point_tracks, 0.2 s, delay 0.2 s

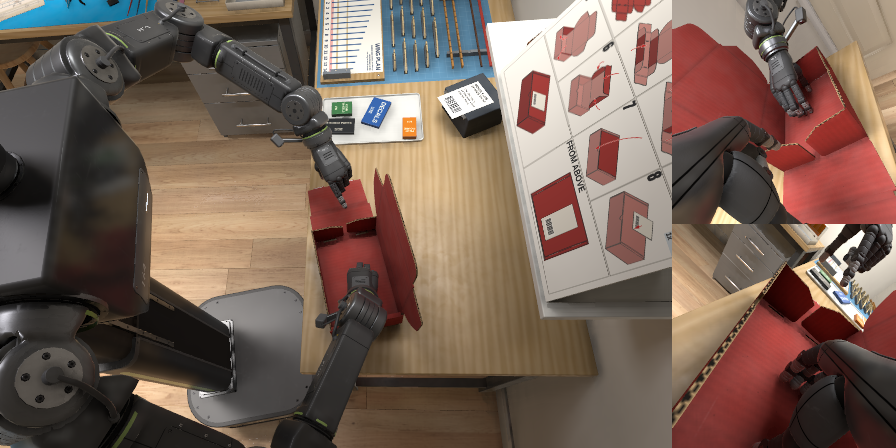R 48 150 934, 10 42 90, -3 -90 43, 61, tips 12 2 104, 18 74 105, 3 76 105, -10 77 102, -23 78 91. L -6 -77 962, 15 52 84, -49 -69 52, 61, tips 13 11 103, 13 -90 104, 5 -37 63, -9 -34 56, -18 -33 50. Base. Camera 1723, -10 -43 -90
0: (353.1, 273.7, 0.826)
1: (357.5, 308.7, 0.917)
2: (355.7, 273.2, 0.952)
3: (0.012, 0.002, 0.104)
4: (0.018, 0.074, 0.105)
5: (0.003, 0.076, 0.105)
6: (-0.010, 0.077, 0.102)
7: (-0.023, 0.078, 0.091)
10: (323.3, 154.3, 0.861)
11: (324.0, 177.7, 0.983)
12: (341.5, 201.0, 0.941)
13: (0.013, 0.011, 0.103)
14: (0.013, -0.090, 0.104)
15: (0.005, -0.037, 0.063)
16: (-0.009, -0.034, 0.056)
17: (-0.018, -0.033, 0.050)
base: (0.000, 0.000, 0.000)

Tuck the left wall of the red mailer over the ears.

0: (353.2, 275.9, 0.834)
1: (357.4, 310.3, 0.925)
2: (355.7, 275.9, 0.959)
3: (0.012, 0.004, 0.105)
4: (0.018, 0.075, 0.105)
5: (0.003, 0.076, 0.106)
10: (323.4, 147.6, 0.868)
11: (325.6, 170.9, 0.990)
12: (337.9, 196.3, 0.946)
15: (0.005, -0.036, 0.063)
